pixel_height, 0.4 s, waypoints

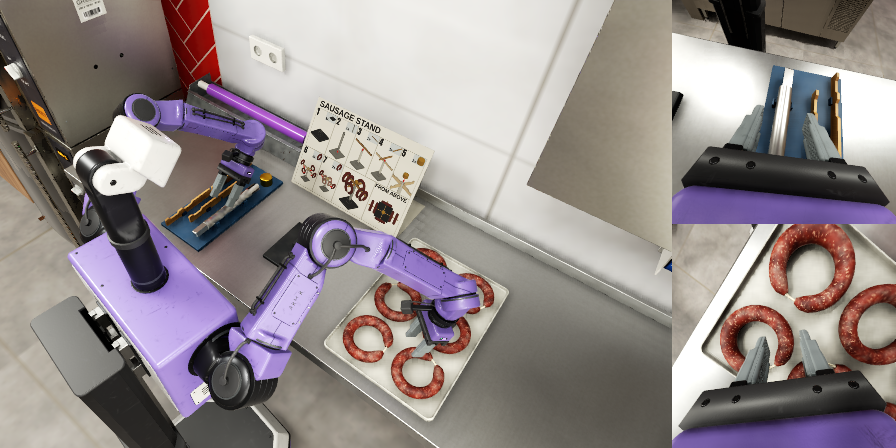R 232 1032 530, -30 95 -5, -18 0 98, 43. L -309 1014 989, -43 71 -57, -80 0 60, 56. Base. Camera 1104, 3 75 66, 100 -4 0

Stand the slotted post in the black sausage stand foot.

R415342072 L224208039 B500500500
